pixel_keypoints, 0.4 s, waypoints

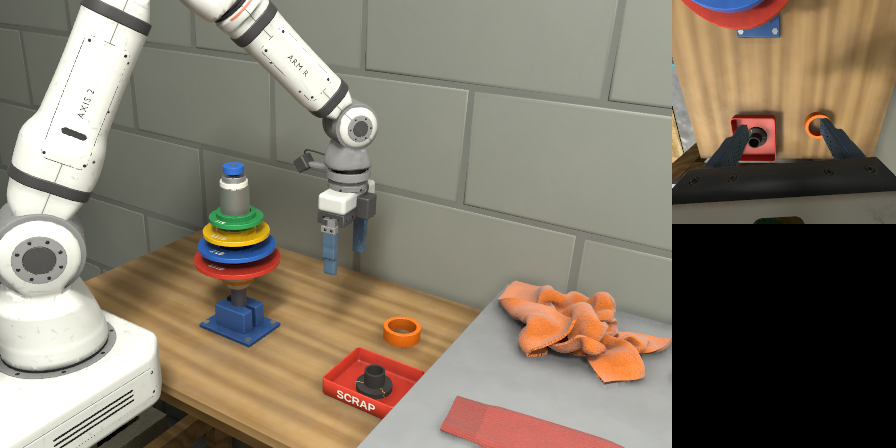R 15 52 1090, -3 92 38, 48 -32 82, 90. Camera 643, 2 -92 -38

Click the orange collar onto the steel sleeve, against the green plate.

R571537571558651568574607568
